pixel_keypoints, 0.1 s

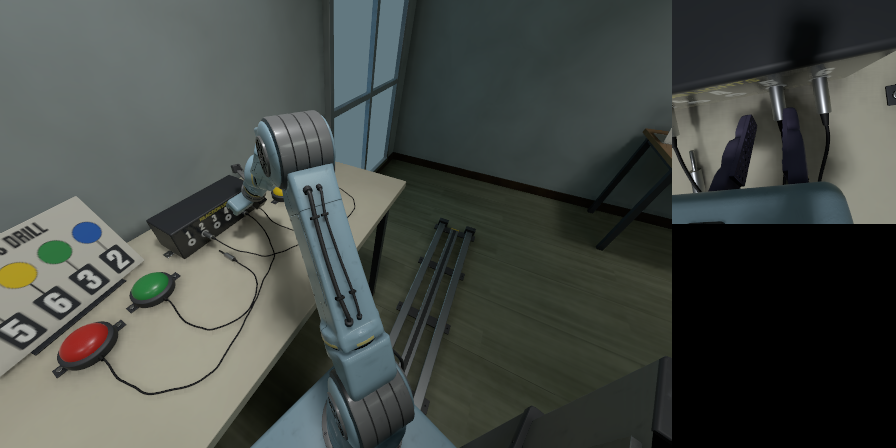R -290 -58 814, -51 40 76, 51 -57 64, 27. Base. Camera 557, 0 -76 -66

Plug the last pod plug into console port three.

R418448446401485447415470457 B500500500
